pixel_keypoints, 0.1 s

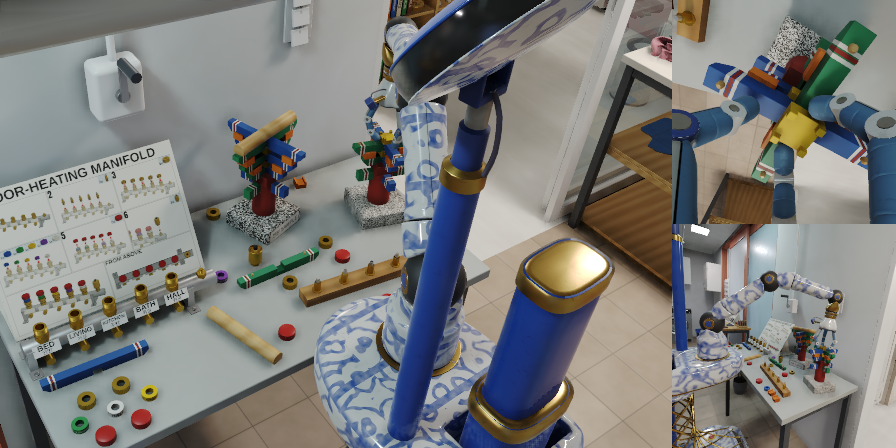R 126 -203 1801, -6 83 55, -34 -54 77, 44, tips 0 -30 146, 26 15 146, -26 15 146. Base. Camera 1964, 9 -76 -64

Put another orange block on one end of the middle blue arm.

R559292495560373494547353497t500500500i500500500m500500501 B500500500
